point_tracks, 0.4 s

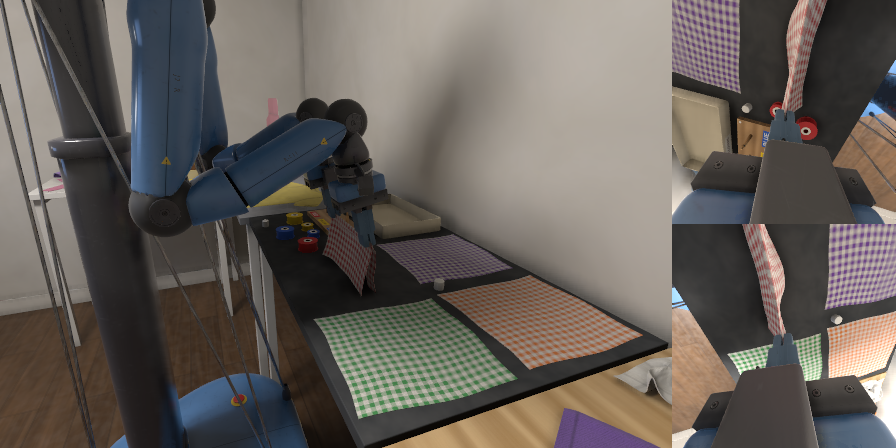R 59 28 737, 19 91 38, 92 -30 25, 2. L -5 -30 910, 19 91 37, -92 30 -25, 2. Base. Camera 1151, -1 -95 -32
0: (354.8, 178.3, 0.692)
1: (360.5, 239.3, 0.734)
2: (370.7, 235.8, 0.740)
10: (322.4, 161.4, 0.865)
11: (328.5, 211.6, 0.907)
12: (337.0, 208.9, 0.913)
base: (0.000, 0.000, 0.000)

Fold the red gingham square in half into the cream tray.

0: (364.5, 158.8, 0.690)
1: (374.4, 219.9, 0.734)
2: (384.3, 215.8, 0.739)
10: (330.3, 145.7, 0.863)
11: (340.0, 195.7, 0.908)
12: (347.8, 192.6, 0.912)
